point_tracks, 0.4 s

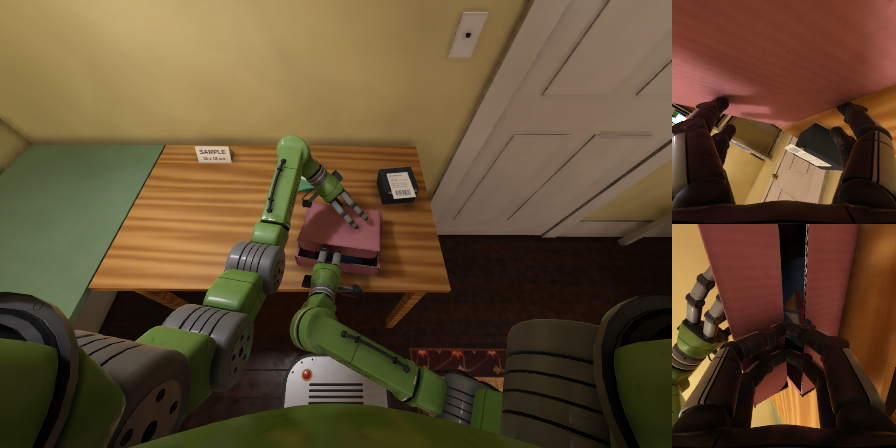R -14 91 715, 11 -45 88, -10 88 46, 0, tips 18 -3 144, 18 6 145, -18 6 146, -18 -3 144. L 47 -44 791, 61 55 57, -30 -51 81, 120, tips 19 66 147, 18 -69 146, -18 -68 147, -18 68 146. Base. Head 0 57. Camera 741, 0 -54 -84
0: (323.7, 283.4, 0.609)
1: (330.4, 252.3, 0.710)
2: (329.8, 258.1, 0.719)
3: (0.018, -0.003, 0.144)
4: (0.018, 0.006, 0.145)
5: (-0.018, 0.006, 0.146)
6: (-0.018, -0.003, 0.144)
10: (325.7, 184.4, 0.722)
11: (342.8, 199.2, 0.847)
12: (358.2, 220.0, 0.734)
13: (0.019, 0.066, 0.147)
14: (0.018, -0.069, 0.146)
15: (-0.018, -0.068, 0.147)
16: (-0.018, 0.068, 0.146)
base: (0.000, 0.000, 0.000)
head: (0.000, 0.998)

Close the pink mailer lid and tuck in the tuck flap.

0: (323.3, 284.2, 0.608)
1: (330.1, 252.9, 0.709)
2: (329.4, 258.7, 0.719)
3: (0.018, 0.020, 0.129)
4: (0.018, -0.030, 0.119)
5: (-0.018, -0.031, 0.120)
6: (-0.018, 0.030, 0.120)
10: (326.1, 187.6, 0.721)
11: (343.6, 201.2, 0.842)
12: (356.7, 222.2, 0.745)
13: (0.019, 0.065, 0.147)
14: (0.018, -0.067, 0.147)
head: (0.002, 0.998)
